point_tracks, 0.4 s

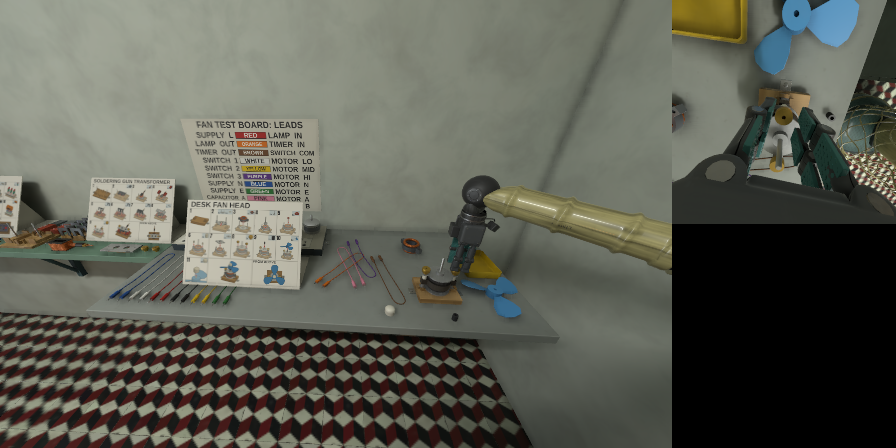R 384 120 702, 0 89 46, -23 44 -87, 32. Base. Camera 556, 0 -89 -46
0: (468.0, 227.4, 0.648)
1: (455.6, 256.4, 0.725)
2: (459.7, 266.2, 0.680)
base: (0.000, 0.000, 0.000)

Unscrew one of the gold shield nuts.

0: (466.8, 230.1, 0.652)
1: (454.5, 258.6, 0.729)
2: (458.6, 268.5, 0.684)
